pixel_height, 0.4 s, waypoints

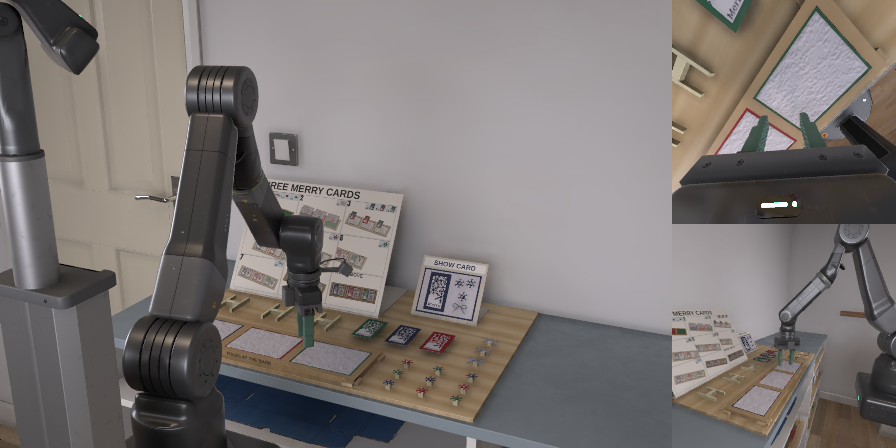R -75 699 1450, -1 100 0, 27 0 -96, 44. Base. Camera 756, 0 30 95, 100 2 0

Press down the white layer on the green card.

R329346044500478499500 B500500500
